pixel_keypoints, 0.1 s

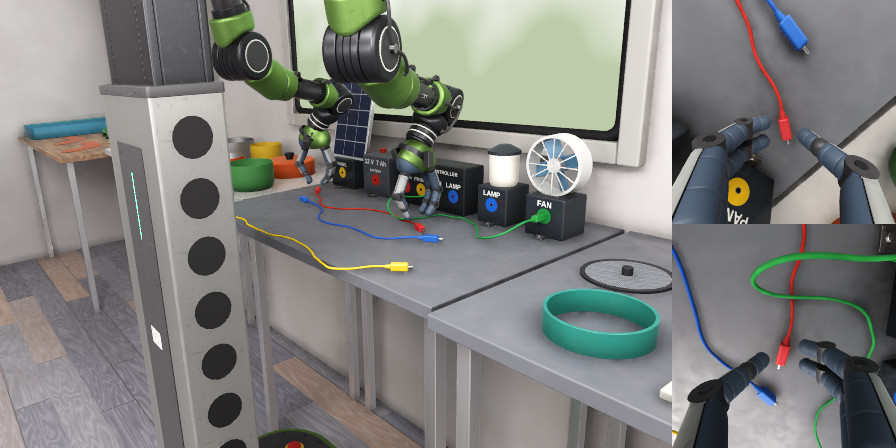R 175 -29 1225, 6 95 30, 83 -22 51, 32, tips 0 -25 146, 12 24 146, -12 24 147. L -54 -129 1605, 5 96 28, -94 -5 33, 29, tips 0 24 145, 12 -23 147, -12 -23 147. Base. Camera 371, -5 -96 -28

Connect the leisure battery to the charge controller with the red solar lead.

R580405503573490503588485500t500505500i500496500m500496500 L478374502474436501487437503t500495500i500506500m500504500 B500500500
